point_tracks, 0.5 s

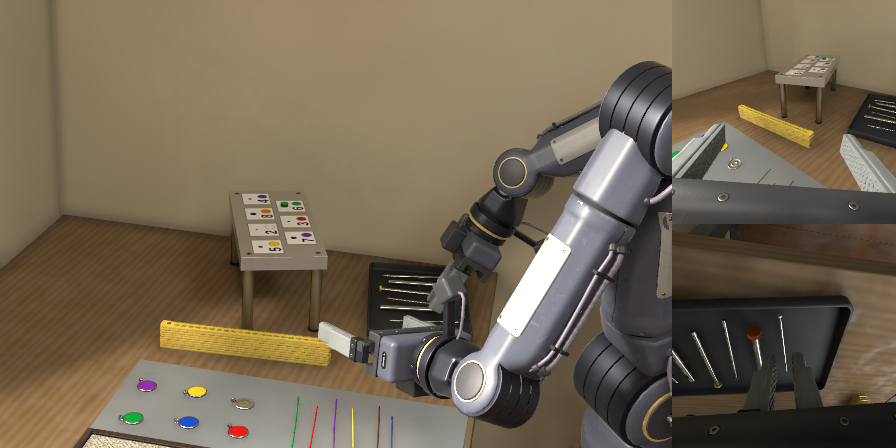R 147 110 1619, -50 80 32, 3 39 -92, 15. L 41 124 1314, -54 -20 82, 84 -2 55, 110. Camera 760, 6 -92 -39
0: (482.3, 232.5, 1.580)
1: (435.6, 293.6, 1.635)
2: (438.4, 304.4, 1.603)
10: (432.3, 358.6, 1.215)
11: (413.9, 324.8, 1.349)
12: (323.0, 332.4, 1.278)

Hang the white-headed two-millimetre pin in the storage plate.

0: (477.0, 244.0, 1.587)
1: (430.8, 304.4, 1.642)
2: (433.4, 315.4, 1.610)
10: (432.4, 358.7, 1.215)
11: (413.9, 324.9, 1.349)
12: (323.1, 332.3, 1.278)
